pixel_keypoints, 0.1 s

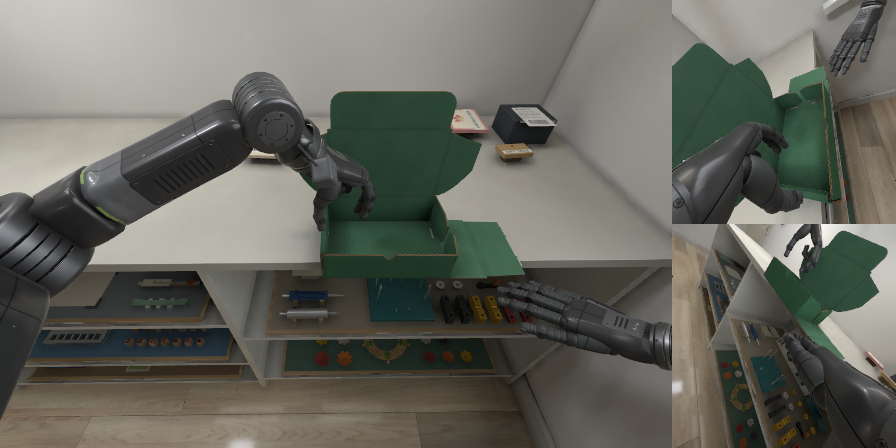R 359 204 502, -16 57 80, -68 -65 33, 30, tips 56 104 74, 27 144 97, 4 153 102, -17 145 97, -40 123 85. L 10 -13 506, -4 72 70, -86 33 -39, 62, tips 15 -8 124, 24 -86 125, 6 -85 125, -10 -40 66, -21 -39 60. Base. Head 0 36. Camera 1273, 0 -71 -71

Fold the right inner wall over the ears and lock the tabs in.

R770649510718694511695664507t500500501i500500500m501500500r500500500l500500500 L518400513496505504529476514t500500500i500500500m500500501r500500499l500500499 B500500500 E501500
